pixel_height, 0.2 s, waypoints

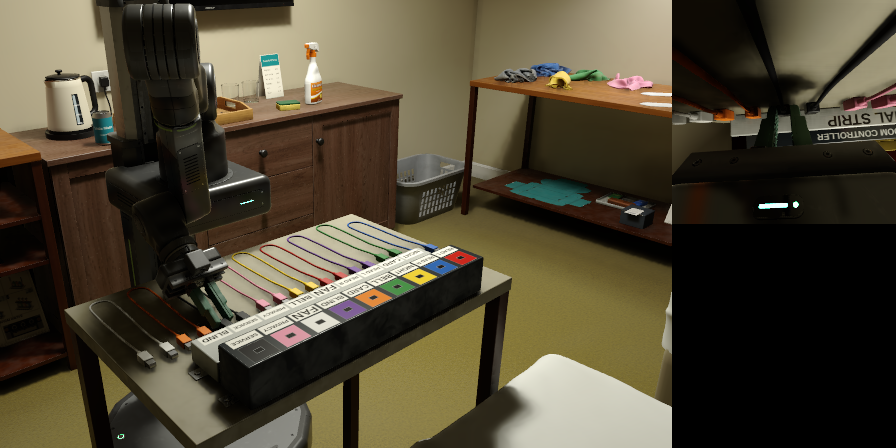R -198 550 929, 57 58 -59, 72 0 69, 15. Base. Camera 566, 0 38 93, 100 0 0

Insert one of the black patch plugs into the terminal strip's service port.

R214299052502500510485 B500500500
